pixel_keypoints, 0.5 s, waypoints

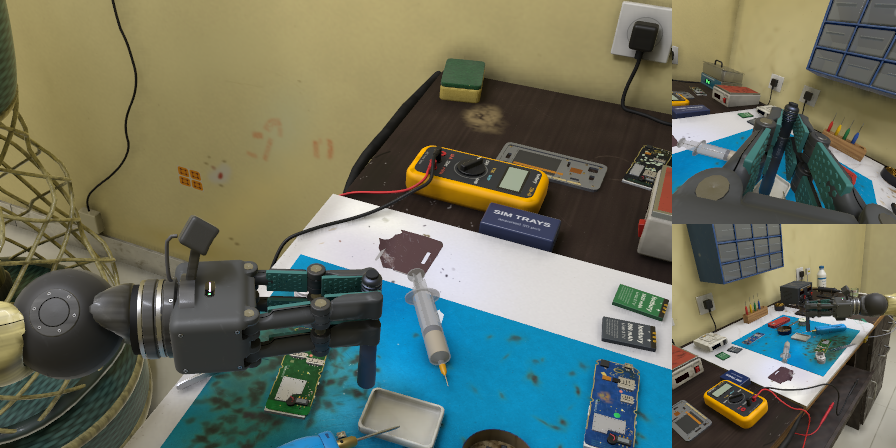R 17 69 613, 99 -4 10, 10 59 -80, 16. Camera 570, 0 -80 -60

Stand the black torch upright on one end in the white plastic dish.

R374643503518618491522643512
